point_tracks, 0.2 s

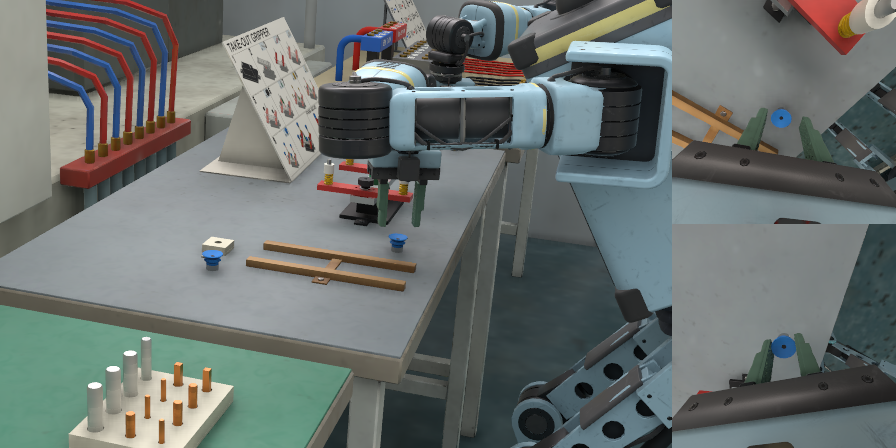R 209 -172 2043, -6 94 32, 99 3 10, 30. L 104 -9 1672, -6 94 33, 99 1 16, 46. Base. Camera 581, 6 -94 -32
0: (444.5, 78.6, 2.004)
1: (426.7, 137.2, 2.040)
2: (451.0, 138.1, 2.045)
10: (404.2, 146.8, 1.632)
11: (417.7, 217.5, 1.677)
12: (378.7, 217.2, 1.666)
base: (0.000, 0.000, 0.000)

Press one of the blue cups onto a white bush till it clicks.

0: (439.3, 73.7, 1.951)
1: (424.4, 134.3, 1.987)
2: (443.3, 134.9, 1.991)
10: (404.0, 151.1, 1.625)
11: (417.7, 222.1, 1.669)
12: (378.4, 221.8, 1.658)
